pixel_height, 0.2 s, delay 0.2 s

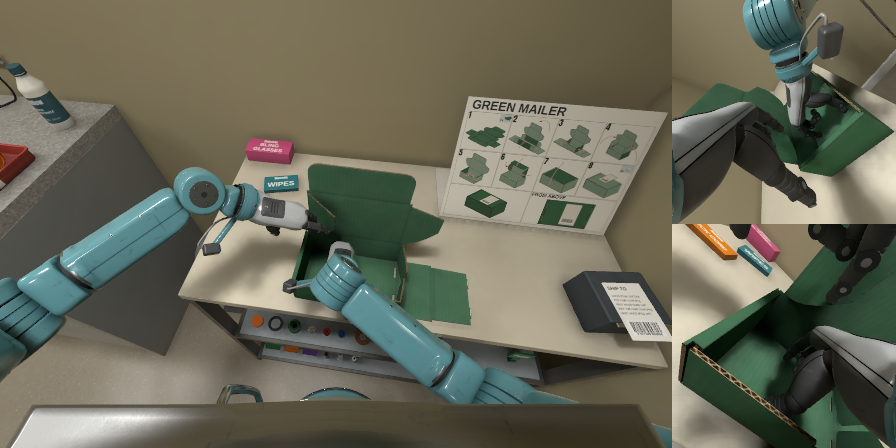R 5 607 291, -1 100 1, 17 -1 98, 46, tips 14 5 124, 14 89 125, 6 44 71. L -72 496 338, 20 93 30, -98 19 8, 69, tips 15 12 123, 17 -98 125, 7 -44 74. Base. Head 0 54. Camera 623, 0 81 58, 100 0 0

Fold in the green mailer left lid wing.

R338276004499500499501t501499500i501501500m500500502 L297233125496500500499t500500500i499503501m500500500 B500500500
